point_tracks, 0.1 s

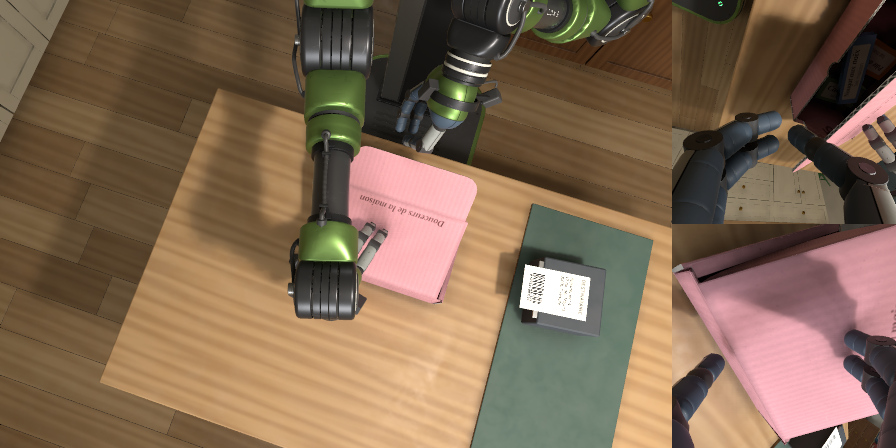R 44 59 828, 37 -35 86, 39 -78 -49, 100, tips 0 -60 145, 12 57 146, -12 58 146. L 117 -146 768, -35 28 90, 5 96 -28, 6, tips 0 12 145, 12 -11 146, -12 -11 147. Base. Camera 933, 0 -19 -98
0: (334.4, 290.4, 0.725)
1: (346.5, 282.8, 0.857)
2: (375.4, 230.2, 0.799)
3: (0.000, -0.060, 0.145)
4: (0.012, 0.057, 0.146)
5: (-0.012, 0.058, 0.146)
10: (450.8, 91.7, 0.661)
11: (409.3, 138.6, 0.765)
12: (407.8, 124.0, 0.772)
13: (0.000, 0.012, 0.145)
14: (0.012, -0.011, 0.146)
15: (-0.012, -0.011, 0.147)
base: (0.000, 0.000, 0.000)

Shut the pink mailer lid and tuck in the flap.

0: (334.5, 290.1, 0.725)
1: (346.5, 282.8, 0.857)
2: (375.4, 230.0, 0.799)
3: (0.000, -0.059, 0.145)
4: (0.012, 0.058, 0.147)
10: (449.7, 93.4, 0.663)
11: (408.4, 140.0, 0.767)
12: (406.9, 125.2, 0.774)
